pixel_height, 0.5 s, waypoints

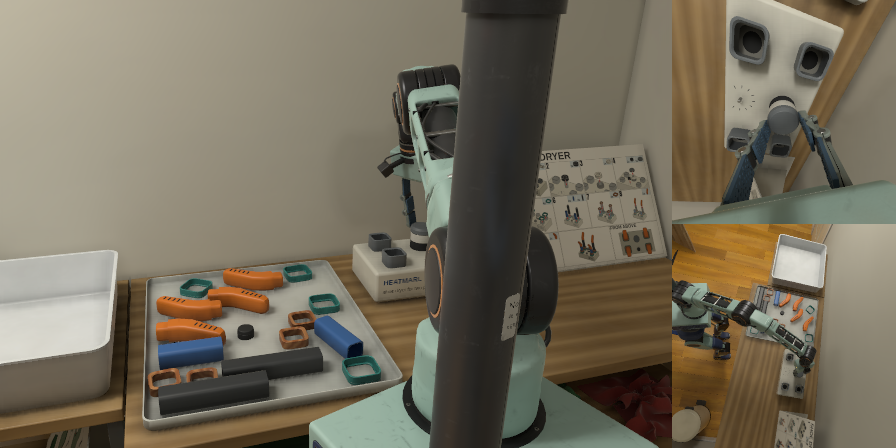R 203 467 1258, 17 97 19, -72 0 69, 52. Base. Camera 608, 0 35 94, 100 -1 0

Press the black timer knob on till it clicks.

R422219144500500500520 B500500500
